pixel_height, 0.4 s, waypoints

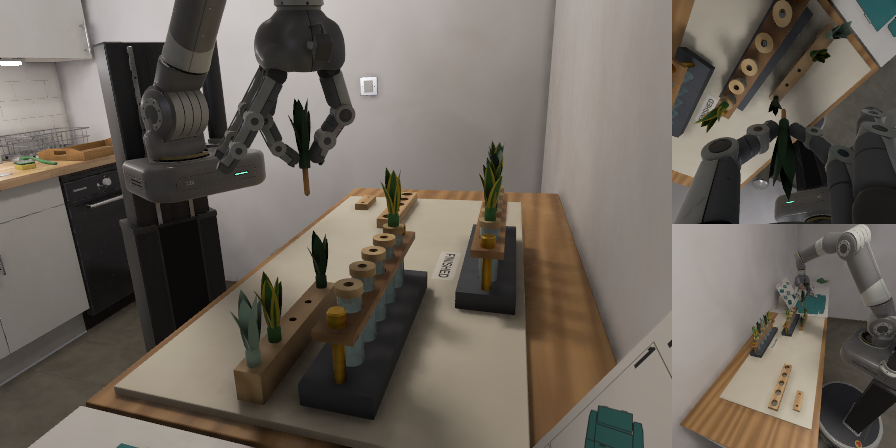R -49 96 645, -5 99 12, -96 -1 -28, 12, tips 0 -19 175, 30 106 171, 0 17 178, -30 106 171. Camera 380, -2 30 95, 100 5 0

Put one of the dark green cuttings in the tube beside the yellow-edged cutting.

R332145284501500500488t500503499i500506496m500494498r500503498
